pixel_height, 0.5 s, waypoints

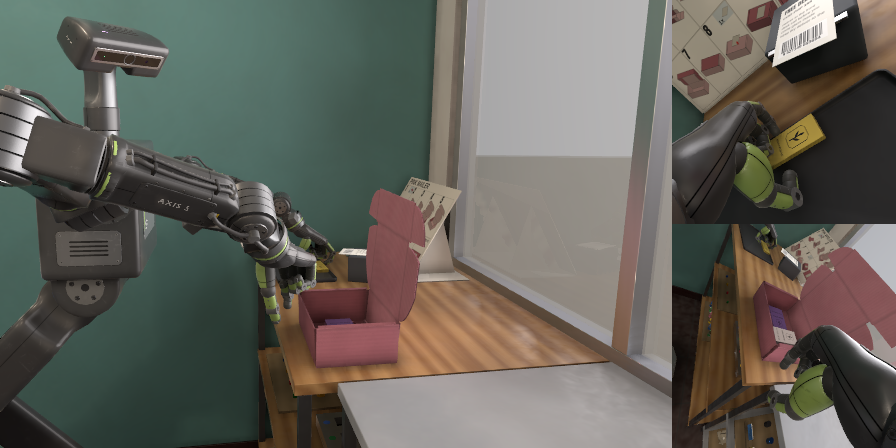R -81 290 868, 6 99 16, 31 -17 94, 18, tips 15 24 124, 15 70 125, 6 44 75, -10 40 66, -21 39 59. L -56 434 1703, 1 100 1, -96 1 -27, 31, tips 16 -16 107, 16 -80 109, 6 -44 74, -10 -40 66, -21 -40 59. Base. Camera 444, 0 17 98, 100 -2 0

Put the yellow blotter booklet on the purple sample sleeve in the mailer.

R280307154500500500499t500500500i500500500m500500500l500500500 L314267006500500500499t500500500i500503498m500500500r500500499l500500500 B500500500
